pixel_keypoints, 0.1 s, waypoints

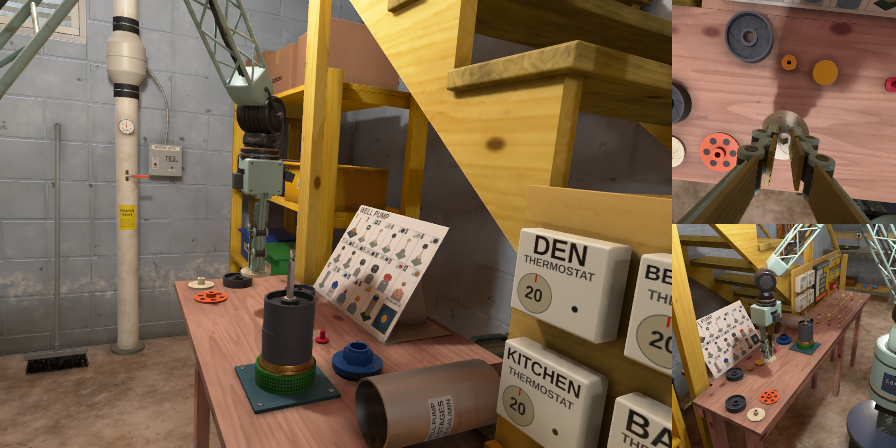R -191 85 1023, -7 98 17, 39 19 -90, 16. Camera 386, 7 -99 -15

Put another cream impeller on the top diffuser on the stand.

R428463447424538444427543449
